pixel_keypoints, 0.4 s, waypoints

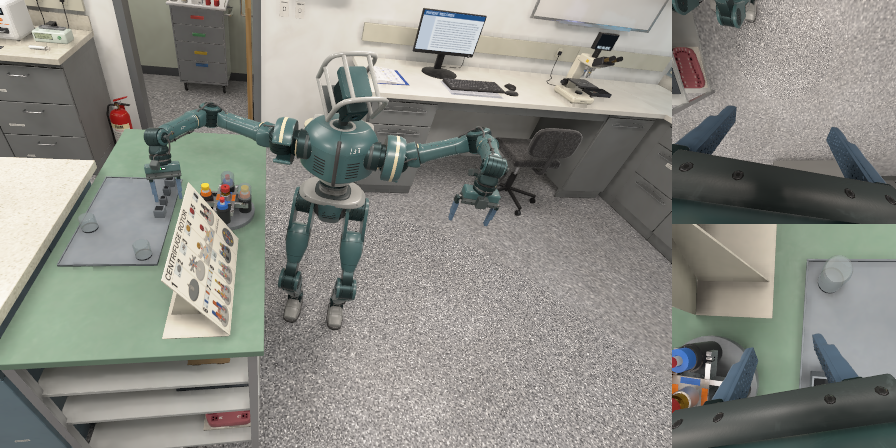R -595 -96 1325, 3 93 37, -91 17 -37, 68. L 447 -17 1256, -13 75 65, 99 16 1, 110. Base. Camera 1034, 13 -75 -65

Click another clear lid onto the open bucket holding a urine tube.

R299467438317517440291514456 L644448500 B500500500
